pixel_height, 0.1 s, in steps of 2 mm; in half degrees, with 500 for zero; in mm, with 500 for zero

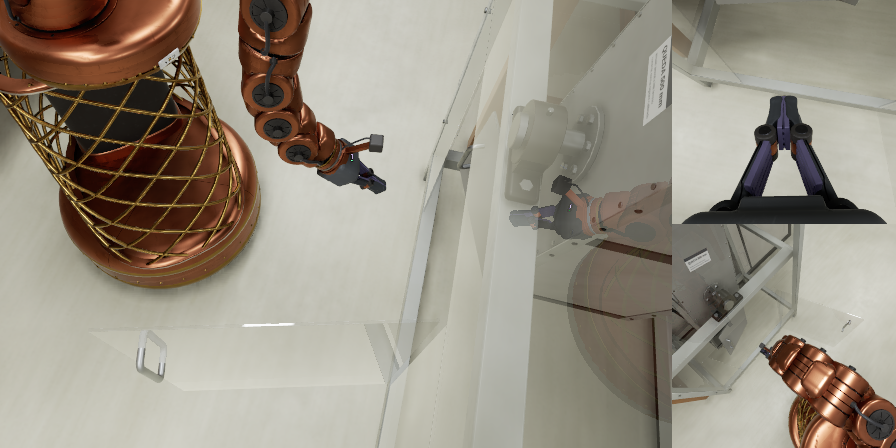R 120 857 512, 70 71 -1, -2 0 -100, 0. Camera 1421, 4 90 44, 100 -4 0

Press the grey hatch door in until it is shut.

R399181277499515491501
